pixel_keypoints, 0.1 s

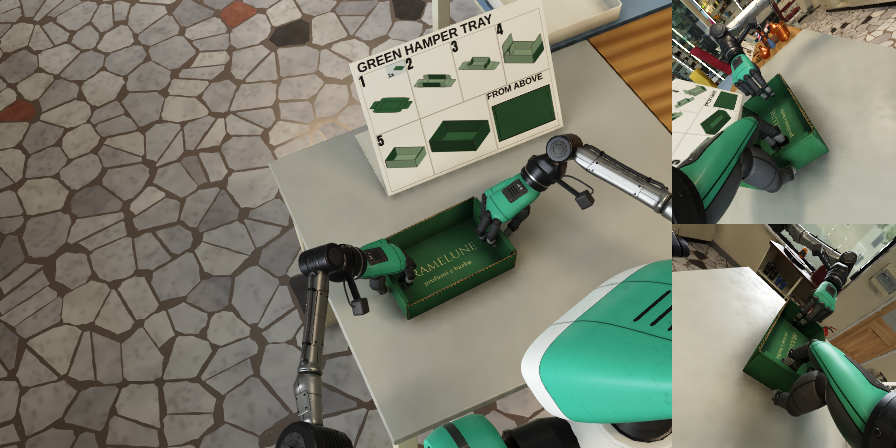R 324 22 1497, -1 58 81, -91 34 -25, 22, tips 15 29 124, 23 66 126, 6 67 125, -10 39 69, -21 40 59. L 115 118 1464, 22 49 84, -87 48 -6, 19, tips 15 -30 124, 24 -64 126, 6 -64 125, -10 -39 64, -22 -39 59. Base. Camera 1327, -12 -55 -83

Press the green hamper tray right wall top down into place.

R672452489673502490651516489t500496500i500503500m500503500r500502505l500499500 L548539489546592489568574490t500504500i500496499m500497500r500500502l501500500 B500500500
